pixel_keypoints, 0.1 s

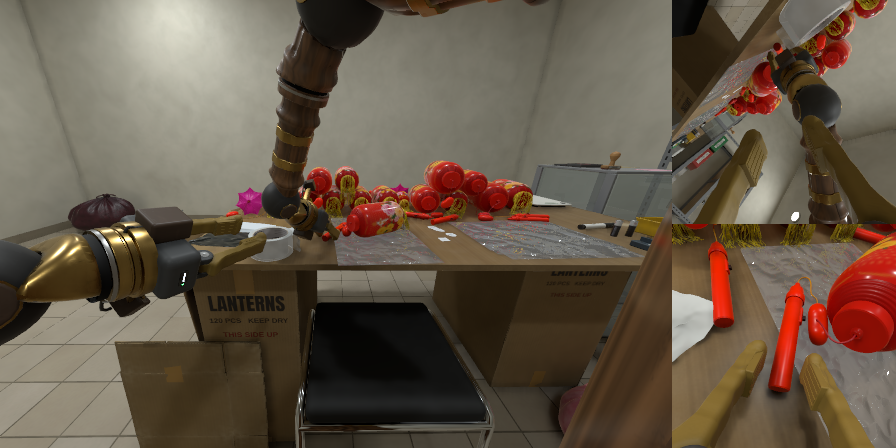R -24 22 616, 38 32 87, 88 18 -45, 33. L -131 15 324, 46 -14 88, -80 -50 34, 35. Head -46 18. Camera 240, 1 -95 -32

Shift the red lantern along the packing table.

R470460471481488479502496469 L304548499394500499420530499
